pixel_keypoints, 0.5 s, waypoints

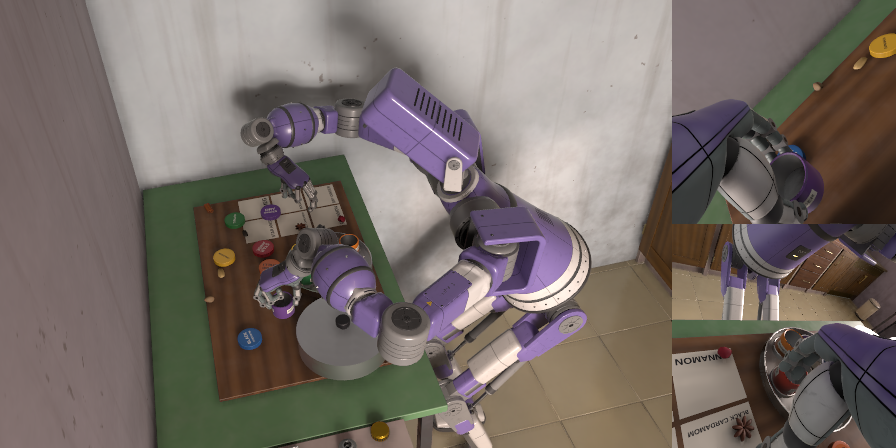R -103 -66 2005, 5 74 67, 82 35 -45, 78, tips 15 0 125, 24 94 126, 6 93 126, -10 40 66. L -128 181 1719, 8 75 66, 100 -3 -9, 45, tips 15 -15 124, 24 -75 125, 6 -75 125, -10 -43 56. Base. Camera 1396, -5 -75 -67

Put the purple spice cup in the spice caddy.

R458410500447453501477473499t500500500i500500500m500500500r500500500 L492494565508547562489550562t501480497i499511498m500509498r500500500 B500500500
